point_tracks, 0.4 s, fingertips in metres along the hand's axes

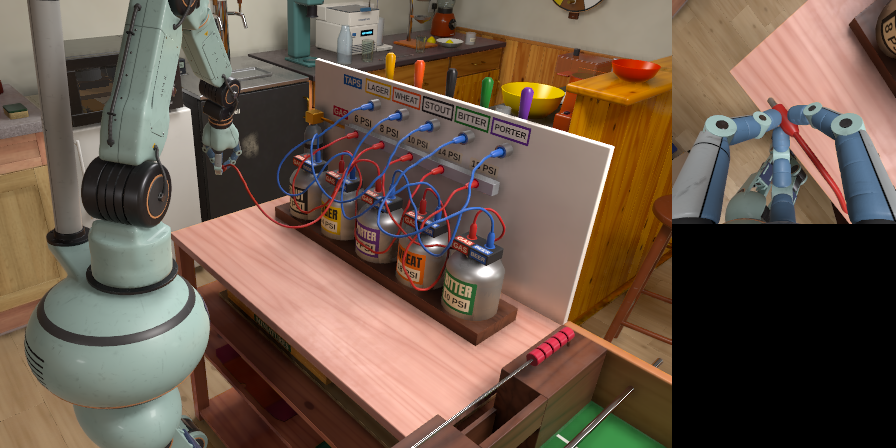R -308 -153 1536, -13 67 73, 86 45 -25, 10, tips 0 -12 144, 14 5 144, -12 4 145. Base. Camera 844, 3 -88 -47
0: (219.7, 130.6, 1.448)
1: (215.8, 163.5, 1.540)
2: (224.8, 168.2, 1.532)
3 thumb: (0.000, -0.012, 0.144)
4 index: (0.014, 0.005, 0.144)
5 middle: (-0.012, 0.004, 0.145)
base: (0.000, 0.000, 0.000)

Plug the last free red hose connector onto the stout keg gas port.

0: (225.9, 96.8, 1.451)
1: (230.4, 136.5, 1.533)
2: (237.1, 137.6, 1.527)
3 thumb: (0.000, -0.004, 0.141)
4 index: (-0.003, -0.001, 0.135)
5 middle: (0.004, -0.002, 0.135)
